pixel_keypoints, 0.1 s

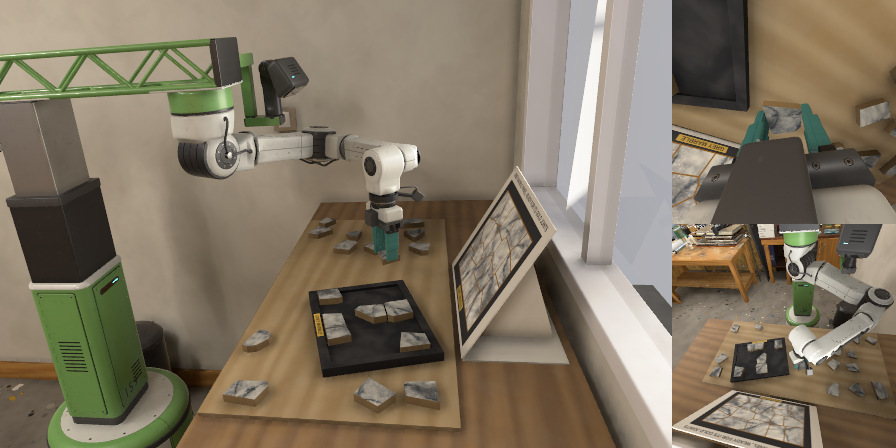R 123 68 1297, 7 94 35, -44 -28 85, 48. Base. Camera 605, -7 -93 -35

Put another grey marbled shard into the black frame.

R544477478556551485537543472 B500500500
